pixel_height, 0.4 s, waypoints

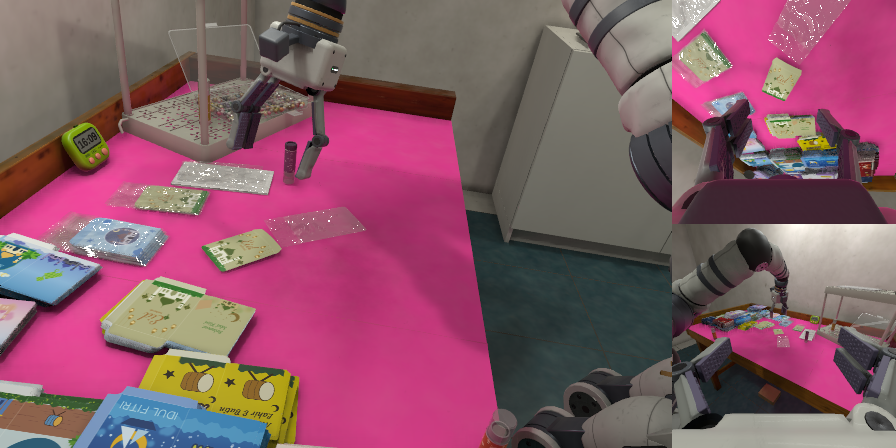R 466 121 831, -92 7 -39, -39 -3 92, 120. L -50 268 575, -24 95 -20, 87 12 -47, 83. Camera 413, 6 53 84, 99 -11 0

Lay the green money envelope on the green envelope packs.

R621032292 L261174114490533504493
